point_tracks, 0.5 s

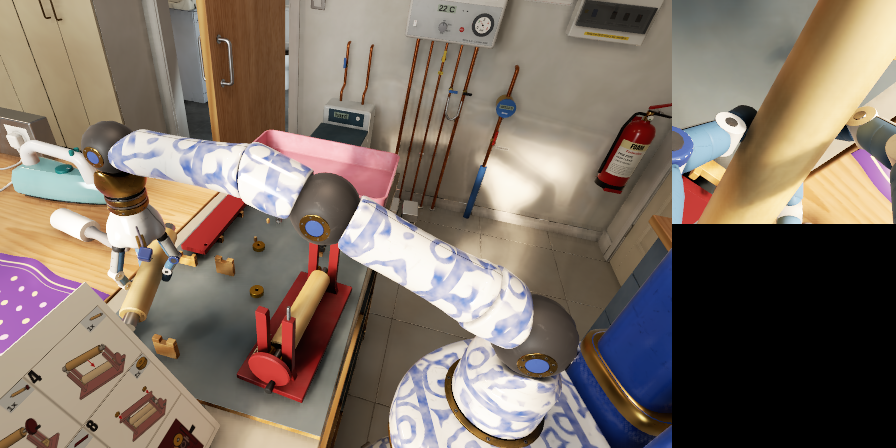R -341 90 705, -7 80 60, -100 -4 -7, 44, tips 0 -26 149, 25 20 148, -26 20 148. Base. Camera 621, 8 -80 -60
0: (133.0, 219.4, 0.634)
1: (167.0, 272.6, 0.707)
2: (131.0, 271.6, 0.703)
3: (0.000, -0.026, 0.149)
4: (0.025, 0.020, 0.148)
5: (-0.026, 0.020, 0.148)
base: (0.000, 0.000, 0.000)

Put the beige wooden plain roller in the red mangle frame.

0: (170.3, 216.6, 0.579)
1: (191.0, 275.5, 0.651)
2: (162.8, 270.4, 0.650)
3: (0.000, -0.010, 0.144)
4: (0.020, -0.001, 0.142)
5: (-0.023, 0.000, 0.143)
